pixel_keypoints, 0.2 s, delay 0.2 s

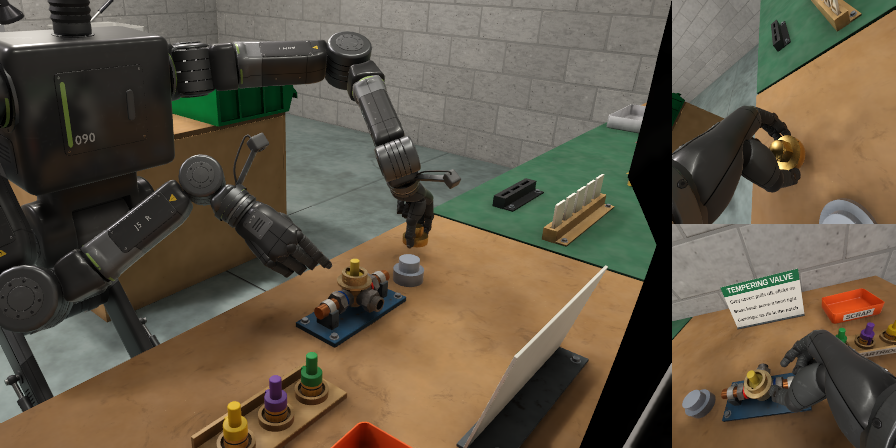R -28 54 953, 64 49 59, 46 37 -81, 19, tips 15 23 124, 15 70 125, 6 44 75, -10 40 66, -22 39 59. L 170 24 1229, -2 91 41, -46 35 -81, 46, tips 14 -14 124, 24 -74 125, 6 -75 126, -10 -43 56, -22 -42 51. Base. Camera 563, 2 -91 -40

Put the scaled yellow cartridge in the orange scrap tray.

R458506534501549533513565530t500500500i500500500m500499500r500500501l500500500 L584436500574523505583508495t502473494i498514497m500514495r500500500l501501500 B500500500
